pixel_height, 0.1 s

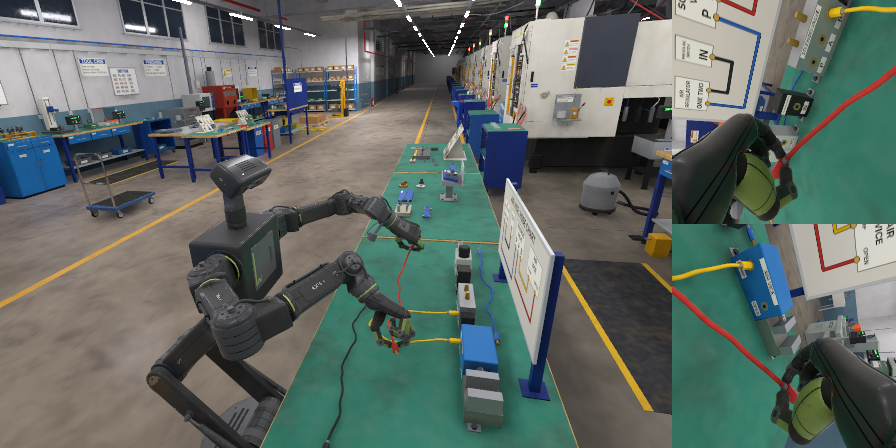R 110 607 738, -1 85 -52, 100 1 0, 3, tips 17 34 106, 18 58 108, 6 45 63, -10 43 56, -22 42 50. L 245 602 1268, 24 86 45, -88 0 47, 3, tips 18 -34 106, 18 -59 108, 7 -45 63, -10 -42 56, -22 -42 51. Base. Camera 743, -2 36 93, 100 5 0

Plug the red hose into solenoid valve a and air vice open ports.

R393349137500500500497t500504499i501494497m500500500r500500500l500500500 L410249143500500500497t500496498i501507497m500500500r500500500l500500500 B529495500
